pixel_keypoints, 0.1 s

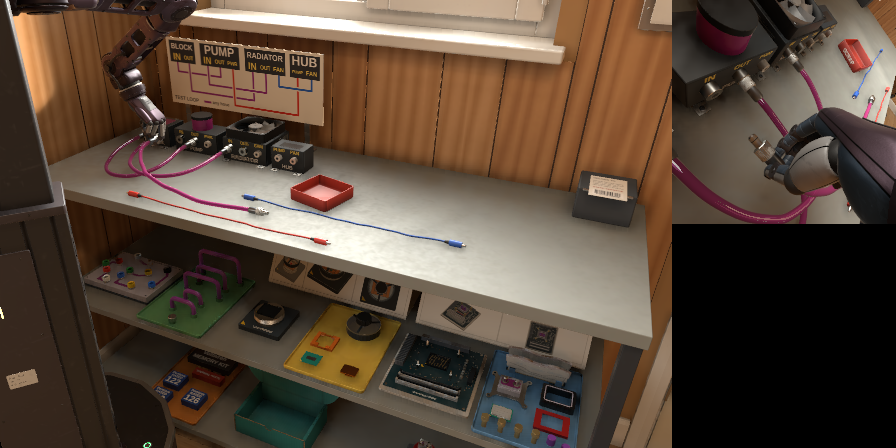R -484 -218 1490, -26 83 49, 93 34 -9, 7, tips 17 31 104, 19 52 106, 5 49 105, -8 36 47, -18 35 42. Base. Camera 592, 2 -88 -48

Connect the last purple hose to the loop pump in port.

R321312502316375505321378503t502539475i497477489m499481489r500500500l500500500 B500500500
